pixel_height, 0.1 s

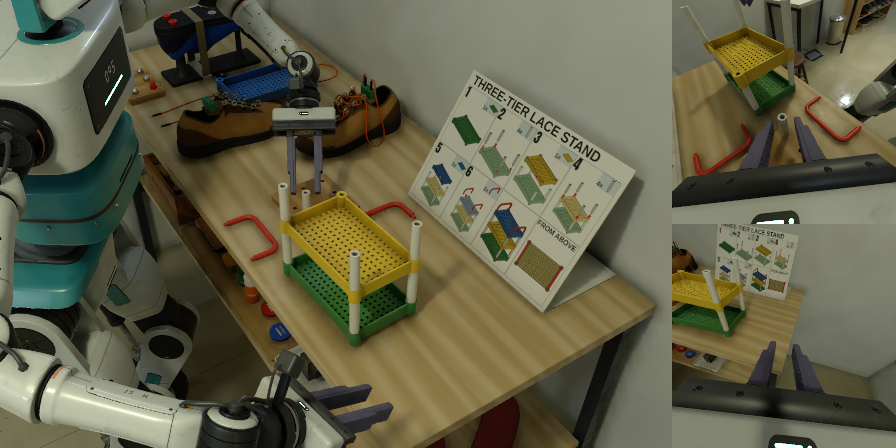R 41 817 596, 64 53 57, 66 0 -75, 30. L -71 893 1180, 2 63 -77, -100 1 -2, 38. Camera 979, -1 64 77, 100 1 0

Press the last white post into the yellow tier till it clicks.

R371402162 L305199068500500500500
